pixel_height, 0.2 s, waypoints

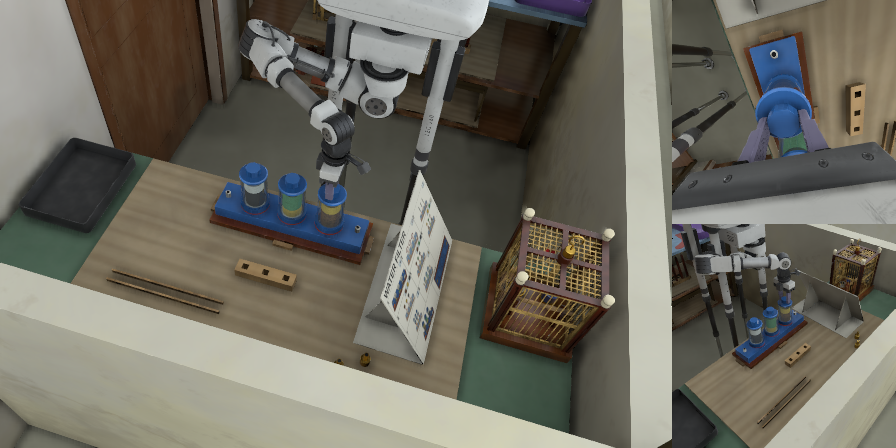R 73 1219 1028, 0 100 -1, -29 -1 -96, 41. Base. Camera 1446, 5 80 60, 100 -7 0

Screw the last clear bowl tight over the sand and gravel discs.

R331188226501555499495 B500500500
